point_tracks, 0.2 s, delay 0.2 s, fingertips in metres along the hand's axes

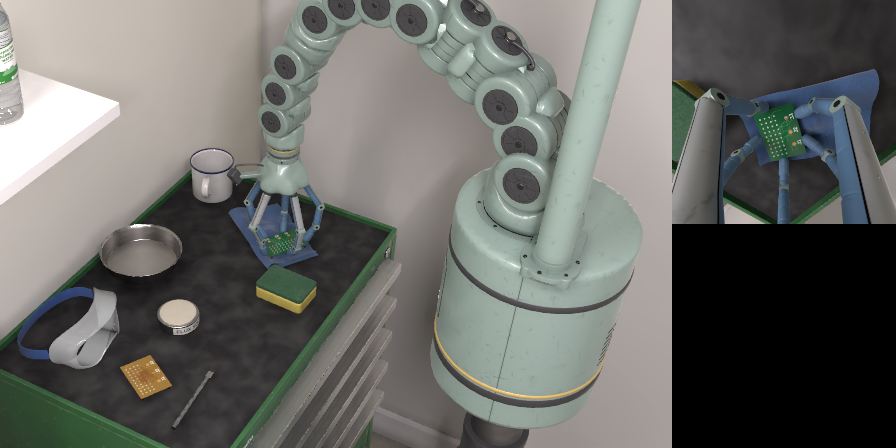R -106 30 1875, -6 78 62, 64 -45 62, 71, tips 0 -45 191, 32 -11 191, 19 27 191, -28 38 191, -35 -11 191. Camera 1212, 6 -78 -62
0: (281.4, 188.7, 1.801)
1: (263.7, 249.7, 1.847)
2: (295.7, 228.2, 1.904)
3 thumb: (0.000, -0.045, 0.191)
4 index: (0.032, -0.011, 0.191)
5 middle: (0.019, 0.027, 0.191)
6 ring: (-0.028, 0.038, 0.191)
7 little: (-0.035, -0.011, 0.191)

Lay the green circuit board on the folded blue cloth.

0: (281.9, 189.1, 1.802)
1: (263.2, 250.7, 1.846)
2: (297.0, 227.9, 1.906)
3 thumb: (0.000, -0.048, 0.191)
4 index: (0.036, -0.012, 0.191)
5 middle: (0.021, 0.029, 0.191)
6 ring: (-0.030, 0.041, 0.191)
7 little: (-0.038, -0.012, 0.191)
